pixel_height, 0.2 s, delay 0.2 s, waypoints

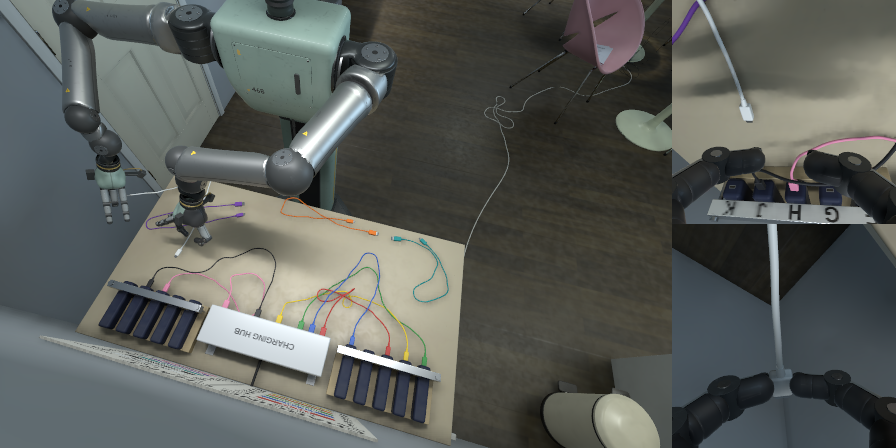R -706 910 550, -34 90 -26, 49 -7 -87, 10, tips 0 -16 130, 23 101 130, 0 11 131, -23 103 128. L -408 884 400, -27 91 -32, 87 8 -49, 25, tips 0 22 129, 23 -103 129, 0 -20 131, -23 -103 129. Base. Camera 966, 4 89 46, 100 -5 0

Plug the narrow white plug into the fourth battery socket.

R113199056500500500490t500519486i500501499m500474480r500500500 L174244043499499501500t500500500i500501500m500500500r500500499 B500500500
